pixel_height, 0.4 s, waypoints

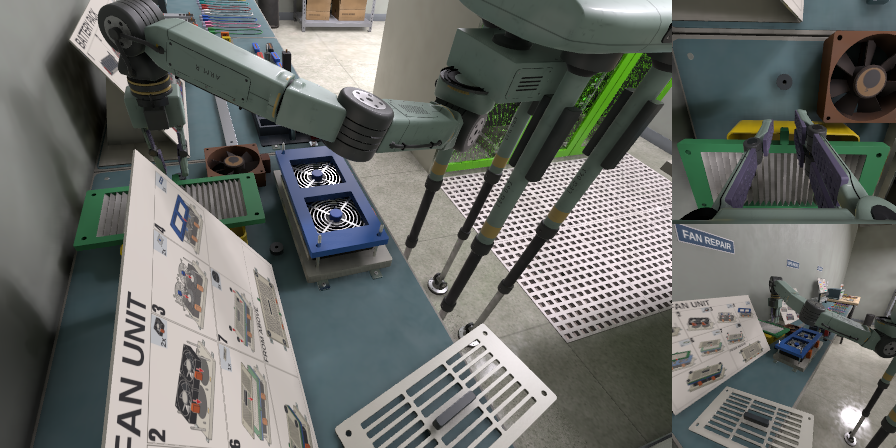R -281 432 577, 0 100 0, 95 0 32, 27. Base. Camera 513, 7 70 71, 100 -9 0

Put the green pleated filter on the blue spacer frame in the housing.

R172168072500500500500 B500500500
